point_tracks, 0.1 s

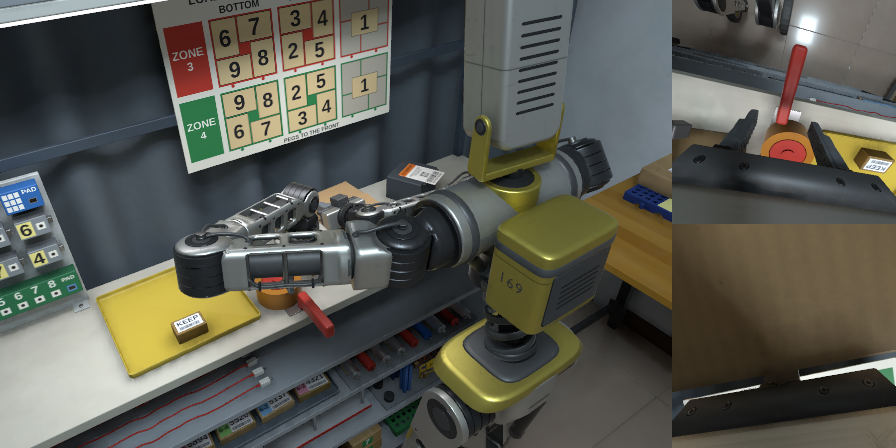R -36 -43 1380, -54 -20 82, -82 36 -45, 0. L -64 122 1179, 3 81 59, -85 34 -42, 70. Base. Camera 890, -3 -81 -59
0: (347.1, 214.8, 1.282)
1: (323.9, 204.6, 1.385)
2: (317.4, 207.3, 1.375)
10: (301.9, 235.5, 1.108)
11: (287.3, 287.2, 1.160)
12: (323.2, 271.6, 1.198)
base: (0.000, 0.000, 0.000)

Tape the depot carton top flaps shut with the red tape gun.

0: (347.0, 215.9, 1.284)
1: (324.1, 206.2, 1.387)
2: (317.6, 208.9, 1.378)
10: (302.1, 244.8, 1.123)
11: (289.5, 294.6, 1.177)
12: (321.6, 280.7, 1.210)
